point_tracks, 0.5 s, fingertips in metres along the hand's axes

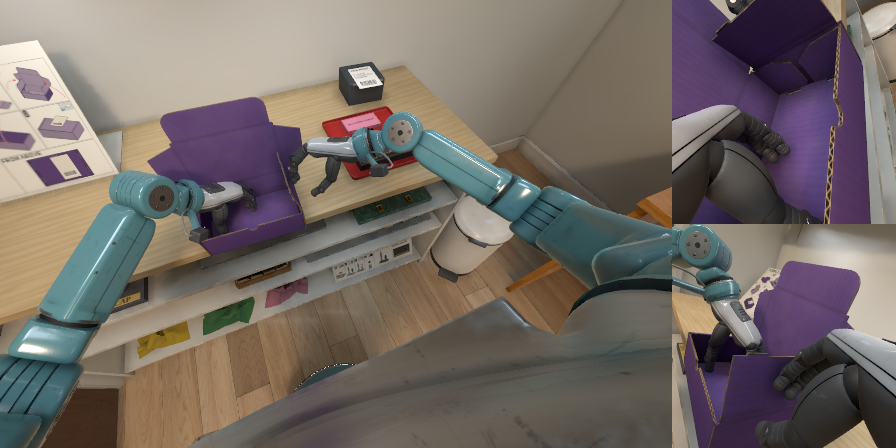R -65 -86 562, -48 66 57, -82 -56 -5, 35, tips 15 22 124, 20 71 125, 4 72 125. L -226 -12 612, 0 53 85, -51 73 -46, 70, tips 15 -5 126, 21 -89 127, 4 -91 125. Base. Camera 528, 0 -54 -84
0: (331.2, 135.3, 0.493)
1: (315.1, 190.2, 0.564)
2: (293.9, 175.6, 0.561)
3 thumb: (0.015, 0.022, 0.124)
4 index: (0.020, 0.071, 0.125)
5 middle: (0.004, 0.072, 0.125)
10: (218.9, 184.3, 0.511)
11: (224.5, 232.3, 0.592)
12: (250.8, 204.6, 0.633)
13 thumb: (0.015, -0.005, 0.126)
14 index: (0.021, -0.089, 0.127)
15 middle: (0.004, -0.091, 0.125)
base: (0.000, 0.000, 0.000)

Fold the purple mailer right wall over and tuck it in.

0: (309.4, 133.0, 0.492)
1: (310.0, 186.5, 0.577)
2: (284.9, 179.5, 0.569)
3 thumb: (0.015, 0.021, 0.124)
4 index: (0.022, 0.073, 0.126)
10: (219.9, 187.0, 0.517)
11: (224.8, 234.8, 0.597)
12: (251.6, 206.4, 0.640)
13 thumb: (0.015, -0.004, 0.125)
14 index: (0.021, -0.092, 0.126)
15 middle: (0.004, -0.093, 0.125)
